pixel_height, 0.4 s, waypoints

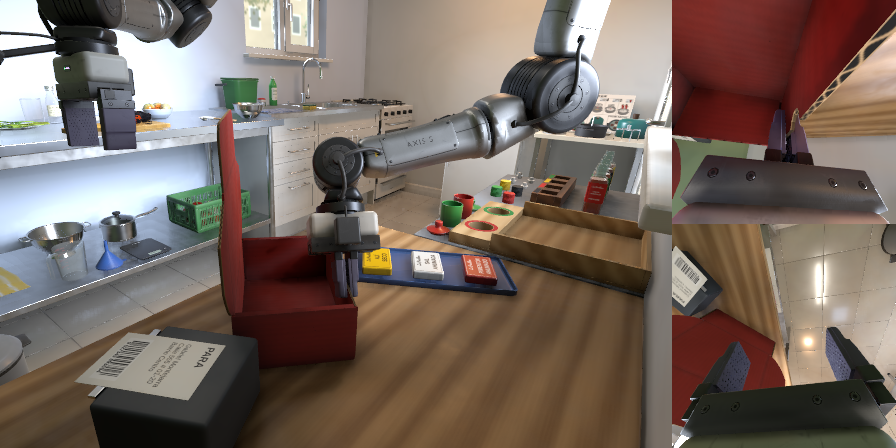R -317 89 536, 2 99 -10, -81 7 58, 94. L 21 276 475, 9 87 -49, 98 0 18, 3. Camera 346, 1 36 93, 100 -3 0

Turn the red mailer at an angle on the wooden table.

R099138257 L355283070500489500501
